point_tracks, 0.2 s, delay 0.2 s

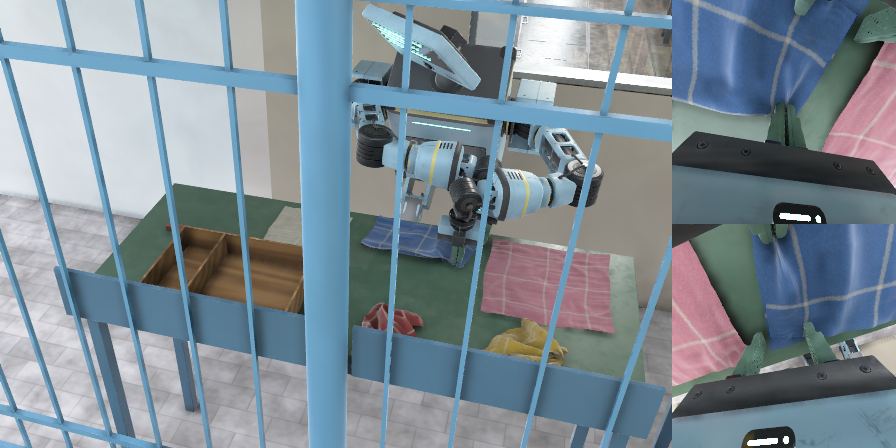R 378 34 1953, -6 80 59, -92 -28 29, 55. L 322 92 1878, 1 78 63, 95 18 -25, 2. Base. Camera 1170, 0 -82 -58
0: (480.2, 199.6, 1.882)
1: (485.6, 239.3, 1.942)
2: (459.3, 231.6, 1.964)
10: (460.9, 222.7, 1.802)
11: (460.6, 258.7, 1.875)
12: (452.3, 257.1, 1.881)
base: (0.000, 0.000, 0.000)

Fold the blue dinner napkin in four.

0: (480.1, 200.4, 1.883)
1: (485.4, 240.1, 1.943)
2: (459.1, 232.3, 1.965)
10: (460.8, 224.1, 1.804)
11: (460.7, 259.9, 1.877)
12: (452.0, 258.2, 1.883)
